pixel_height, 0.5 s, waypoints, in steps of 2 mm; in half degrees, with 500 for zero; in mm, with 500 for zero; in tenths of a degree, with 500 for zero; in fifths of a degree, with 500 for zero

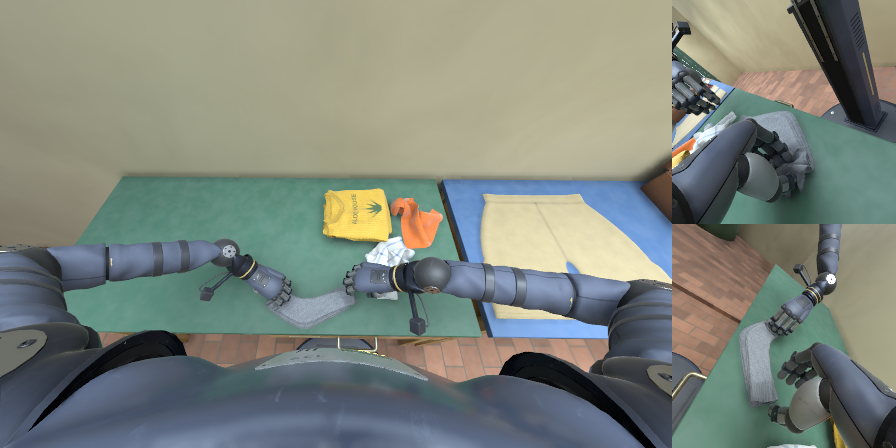R 68 626 166, -13 99 3, -97 -14 19, 35, tips 15 22 125, 21 71 125, 4 71 125, -13 73 122, -28 74 109. L -183 710 171, 9 99 -5, -88 10 46, 14, tips 15 -32 124, 21 -61 125, 4 -61 125, -13 -60 122, -27 -61 109. Base. Head 3 58. Camera 1528, 0 85 53, 100 0 0

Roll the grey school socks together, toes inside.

R360292451500500500501t500500500i500500500m500500500r500500500l500500500 L277298408500500500486t500492500i500509501m500510500r500510500l500509500 B500500500 E499500
